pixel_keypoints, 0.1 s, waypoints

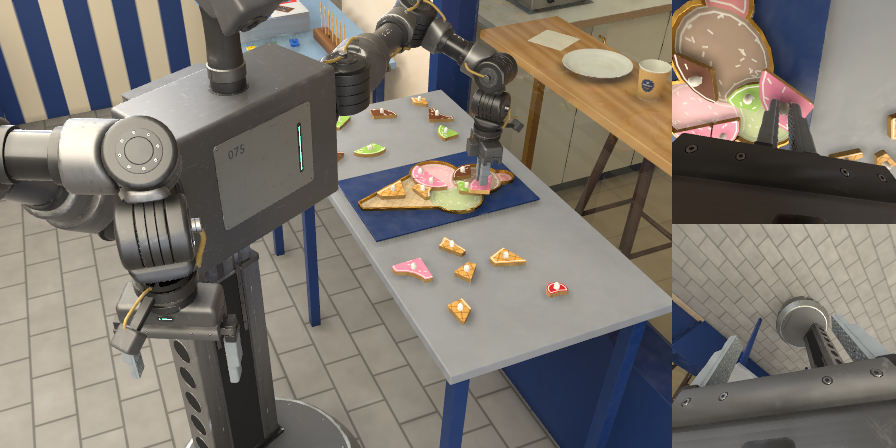R -181 174 867, 3 80 60, -100 -2 7, 110. L 368 -116 1814, 2 80 60, 16 59 -79, 13. Base. Camera 1945, -3 -79 -61

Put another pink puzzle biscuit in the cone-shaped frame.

R334605499403716500298711499 L615340545611404546612396541 B500500500
